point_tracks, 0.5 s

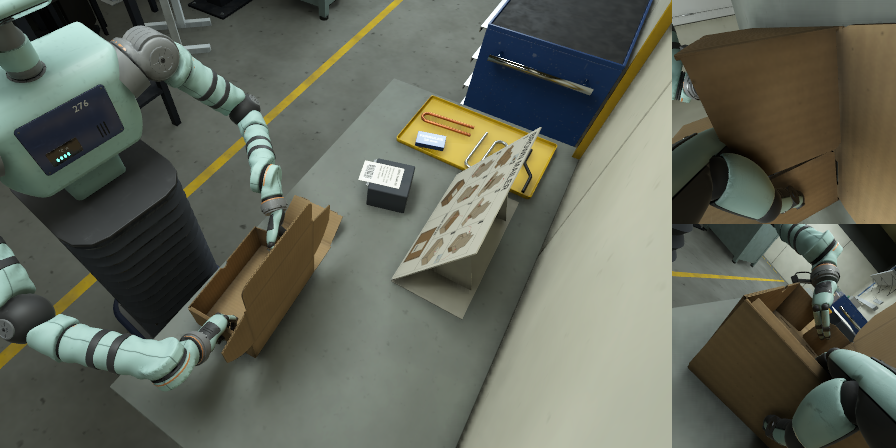R -252 248 952, 7 46 89, 49 -79 37, 9, tips 13 32 102, 18 53 104, 3 54 104. L -99 75 1055, 73 65 22, 49 -71 51, 0, tips 12 -34 104, 17 -42 104, 5 -43 104. Base. Camera 1773, 1 -58 -81
0: (204.7, 319.9, 0.846)
1: (219.1, 339.4, 0.947)
2: (226.8, 327.8, 0.958)
3: (0.013, 0.032, 0.102)
4: (0.018, 0.053, 0.104)
5: (0.003, 0.054, 0.104)
10: (258.3, 221.6, 1.029)
11: (297.4, 250.0, 1.060)
12: (293.1, 256.0, 1.050)
13: (0.012, -0.034, 0.104)
14: (0.017, -0.042, 0.104)
15: (0.005, -0.043, 0.104)
base: (0.000, 0.000, 0.000)

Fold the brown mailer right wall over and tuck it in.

0: (203.6, 323.0, 0.848)
1: (220.5, 338.3, 0.953)
2: (225.7, 330.2, 0.960)
3: (0.016, 0.054, 0.092)
4: (0.017, 0.036, 0.097)
5: (0.003, 0.045, 0.101)
10: (258.4, 221.7, 1.029)
11: (297.6, 250.0, 1.060)
12: (293.3, 256.1, 1.050)
13: (0.019, -0.070, 0.081)
14: (0.016, -0.021, 0.091)
15: (0.004, -0.032, 0.097)
